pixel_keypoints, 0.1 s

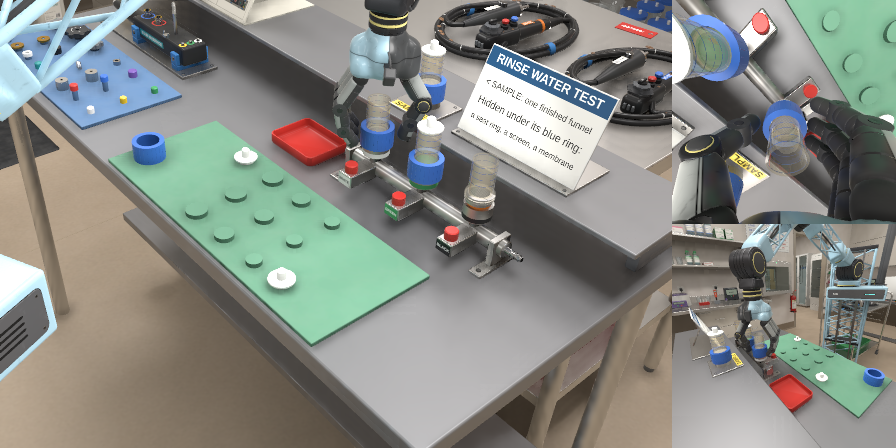R 71 -162 1315, -5 80 60, -100 -6 0, 64, tips 0 -45 176, 30 42 178, 0 43 178, -30 42 178. Camera 1626, 4 -80 -60

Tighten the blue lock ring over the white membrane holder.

R547256500563348512518361490t500500500i500500500m500500500r500500499
